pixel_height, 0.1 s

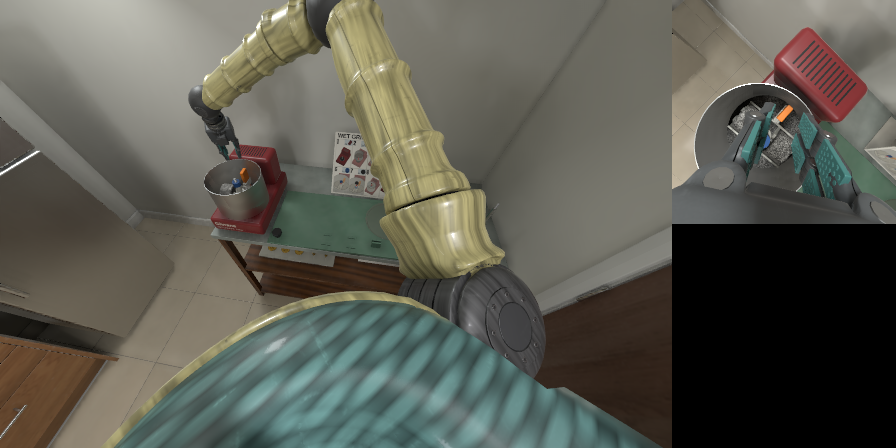R -409 520 765, -10 94 31, 95 0 31, 34. Base. Head -39 52. Camera 840, 0 79 61, 100 0 0

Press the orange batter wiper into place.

R234152306490515497500 B500500500
